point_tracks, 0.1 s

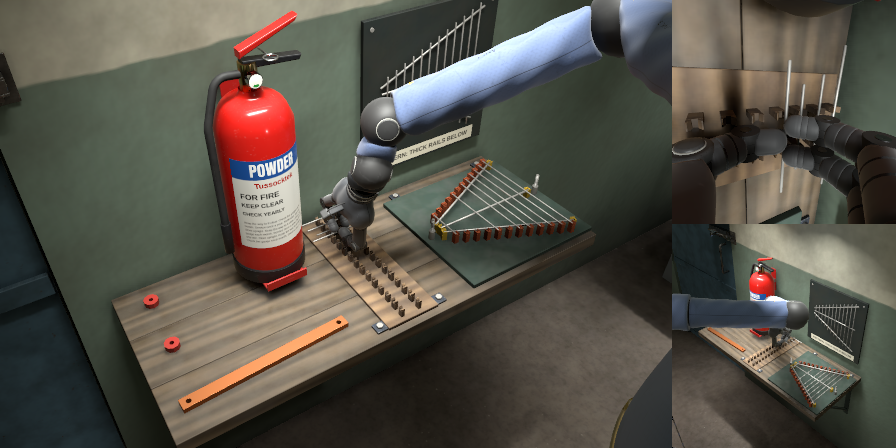R 11 16 1396, -21 45 87, -47 -83 31, 0, tips 0 -9 157, 15 10 159, -15 9 159. Base. Camera 925, -2 -77 -63
0: (352.5, 204.7, 1.291)
1: (341.8, 233.8, 1.393)
2: (337.6, 226.4, 1.399)
3: (0.000, -0.009, 0.157)
4: (0.015, 0.010, 0.159)
5: (-0.015, 0.009, 0.159)
base: (0.000, 0.000, 0.000)

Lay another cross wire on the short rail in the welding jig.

0: (352.7, 203.5, 1.289)
1: (342.0, 232.8, 1.390)
2: (337.8, 225.4, 1.397)
3: (0.000, -0.005, 0.155)
4: (0.015, 0.006, 0.157)
5: (-0.015, 0.006, 0.158)
